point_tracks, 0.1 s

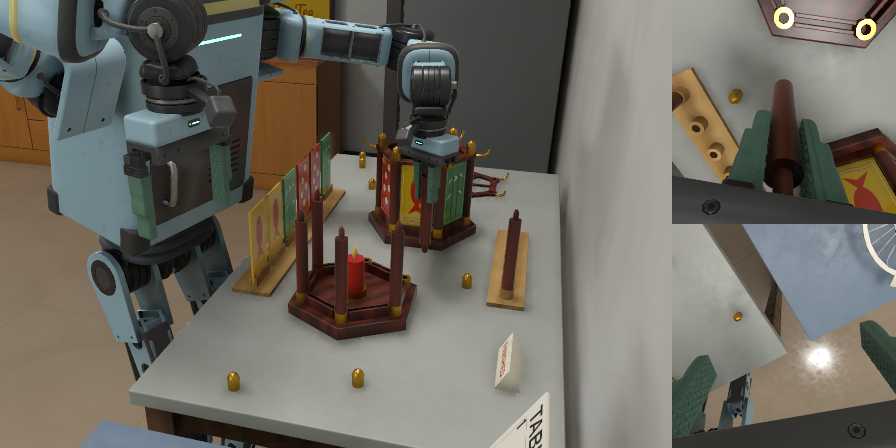R -173 -17 801, 0 91 41, -54 35 -76, 110. L 172 -57 1317, 2 91 41, -63 -31 71, 21. Base. Camera 690, 0 -91 -42
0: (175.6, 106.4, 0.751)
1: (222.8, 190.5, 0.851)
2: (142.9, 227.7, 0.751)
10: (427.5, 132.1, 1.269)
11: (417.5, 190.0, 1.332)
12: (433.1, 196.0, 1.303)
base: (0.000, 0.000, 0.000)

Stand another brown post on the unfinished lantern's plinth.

0: (175.6, 106.7, 0.752)
1: (223.0, 190.8, 0.851)
2: (143.0, 228.0, 0.752)
10: (392.5, 133.1, 1.276)
11: (387.3, 192.1, 1.332)
12: (394.5, 195.0, 1.318)
